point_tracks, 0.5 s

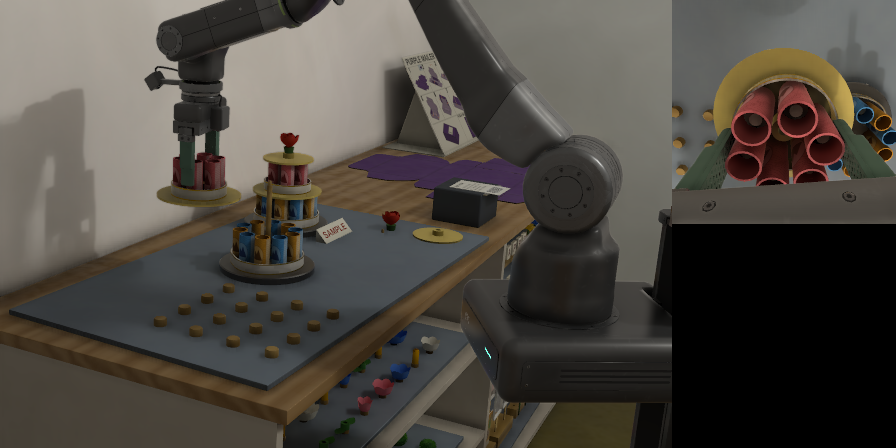R -226 -86 1661, -5 96 28, 29 -25 92, 83. Base. Camera 595, 5 -96 -28
0: (199.9, 99.4, 1.627)
1: (185.5, 177.8, 1.613)
2: (211.2, 165.0, 1.708)
base: (0.000, 0.000, 0.000)

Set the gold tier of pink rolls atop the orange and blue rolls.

0: (265.7, 74.7, 1.687)
1: (258.8, 150.5, 1.673)
2: (268.3, 138.9, 1.768)
